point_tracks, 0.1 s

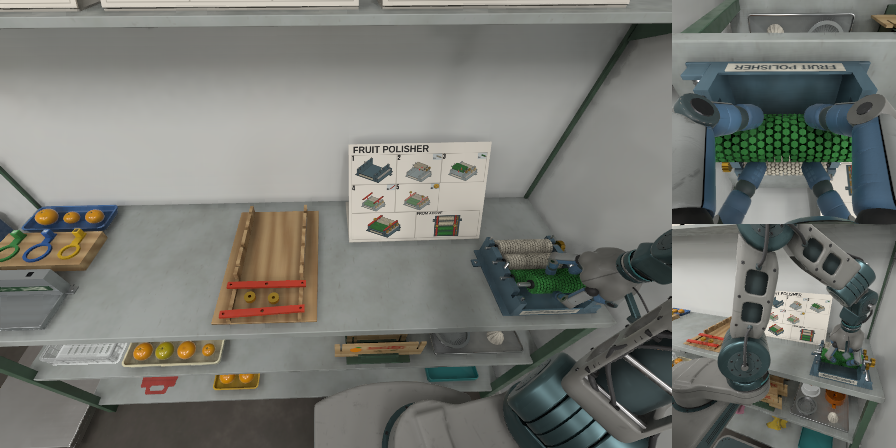R 551 139 689, -1 36 93, -72 -64 24, 59, tips 0 -39 156, 39 0 156, 0 39 156, -39 0 156. Base. Camera 719, 0 -68 -73
0: (611.8, 271.3, 0.577)
1: (581.9, 293.1, 0.680)
2: (551.5, 270.1, 0.699)
3: (0.000, -0.039, 0.156)
4: (0.039, 0.000, 0.156)
5: (0.000, 0.039, 0.156)
6: (-0.039, 0.000, 0.156)
base: (0.000, 0.000, 0.000)

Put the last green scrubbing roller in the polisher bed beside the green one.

0: (605.7, 276.0, 0.591)
1: (574.4, 294.5, 0.695)
2: (550.3, 276.2, 0.711)
3: (0.000, -0.018, 0.148)
4: (0.003, 0.000, 0.139)
5: (0.000, 0.004, 0.139)
6: (-0.003, 0.000, 0.140)
